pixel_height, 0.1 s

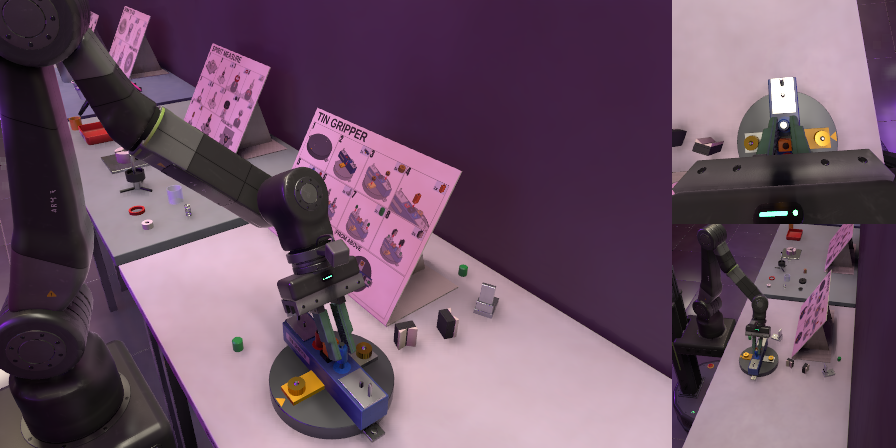R 8 514 515, 29 86 -41, -82 0 -58, 15. Base. Camera 613, 0 51 86, 100 0 0

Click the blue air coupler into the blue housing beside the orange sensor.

R340352090500500500485 B500500500
